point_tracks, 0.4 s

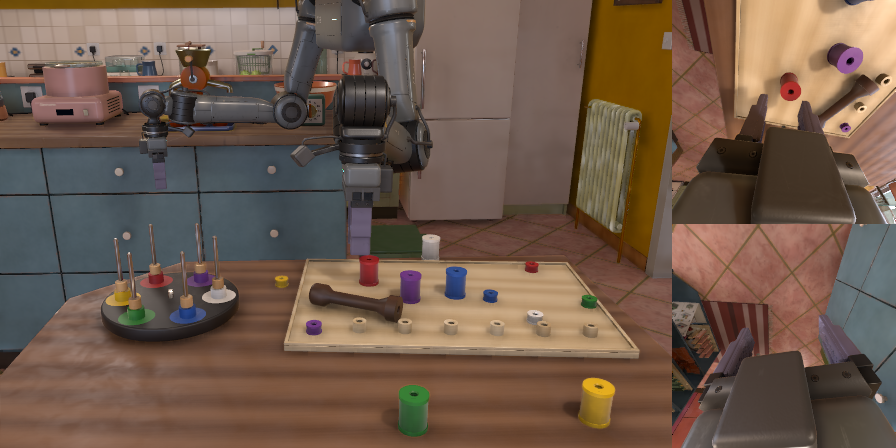R -481 -121 1674, 1 95 31, -28 -30 91, 94. L 34 26 919, -2 96 27, 4 27 -96, 45. Base. Camera 1247, -1 -95 -31
0: (155.3, 135.6, 1.636)
1: (160.0, 184.1, 1.622)
2: (159.4, 174.4, 1.726)
10: (359.9, 161.4, 0.887)
11: (359.4, 246.9, 0.888)
12: (356.0, 234.1, 0.951)
base: (0.000, 0.000, 0.000)

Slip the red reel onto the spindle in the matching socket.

0: (155.1, 135.4, 1.637)
1: (159.7, 183.8, 1.623)
2: (159.1, 174.1, 1.727)
10: (360.1, 164.3, 0.885)
11: (360.6, 249.8, 0.889)
12: (357.4, 235.7, 0.952)
